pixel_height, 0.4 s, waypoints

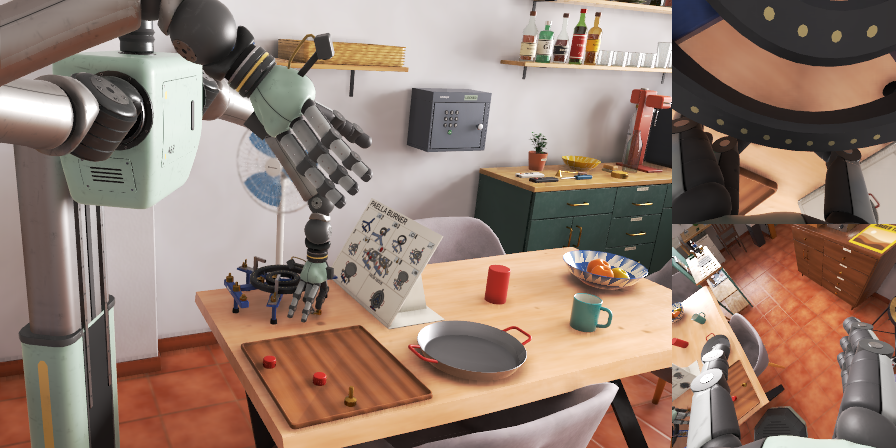R 32 148 760, 80 60 1, -13 19 -97, 126, tips 0 -75 145, 23 74 147, 0 74 147, -23 74 147. L -15 764 1659, 1 100 1, 52 -1 85, 16, tips 0 18 144, 23 -92 138, 0 -16 145, -23 -91 137. Base. Camera 789, 2 29 96, 100 -6 0

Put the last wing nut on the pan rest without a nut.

R353158642500500500500 L314297052500500500485t500493498i500503502m500509497r500504503 B500500500
